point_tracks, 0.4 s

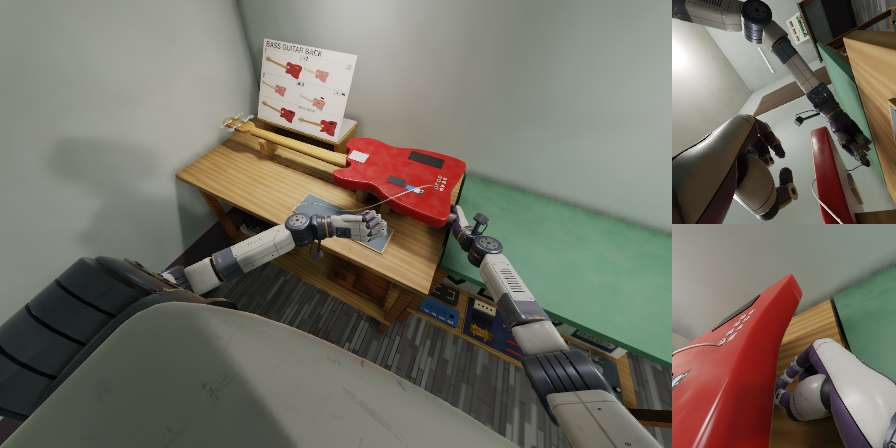R 328 -50 782, -75 -27 61, 61 -63 48, 0, tips 17 43 122, 17 52 123, 7 44 63, -10 41 57, -22 42 51. L 122 -17 627, 77 -46 44, -63 -43 65, 5, tips 17 -32 106, 18 -61 108, 7 -44 74, -10 -40 66, -22 -39 59. Base. Head 26 53. Camera 1440, 0 -60 -80
0: (466.8, 217.4, 0.709)
1: (427.6, 210.4, 0.778)
2: (430.0, 207.0, 0.787)
3: (0.017, 0.043, 0.122)
4: (0.017, 0.052, 0.123)
5: (0.007, 0.044, 0.063)
6: (-0.010, 0.041, 0.057)
7: (-0.022, 0.042, 0.051)
10: (346.5, 237.8, 0.574)
11: (375.1, 214.9, 0.635)
12: (381.9, 218.6, 0.619)
13: (0.017, -0.032, 0.106)
14: (0.018, -0.061, 0.108)
15: (0.007, -0.044, 0.074)
16: (-0.010, -0.040, 0.066)
17: (-0.022, -0.039, 0.059)
base: (0.000, 0.000, 0.000)
head: (0.453, 0.925)

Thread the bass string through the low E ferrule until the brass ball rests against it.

0: (474.5, 220.3, 0.697)
1: (434.8, 218.7, 0.781)
2: (437.1, 215.2, 0.790)
3: (0.017, 0.053, 0.118)
4: (0.019, 0.043, 0.119)
5: (0.007, 0.045, 0.063)
6: (-0.010, 0.044, 0.056)
10: (346.5, 237.6, 0.574)
11: (375.0, 214.7, 0.635)
12: (381.9, 218.5, 0.619)
13: (0.017, -0.032, 0.107)
14: (0.018, -0.061, 0.107)
16: (-0.010, -0.040, 0.065)
17: (-0.021, -0.039, 0.059)
head: (0.451, 0.925)
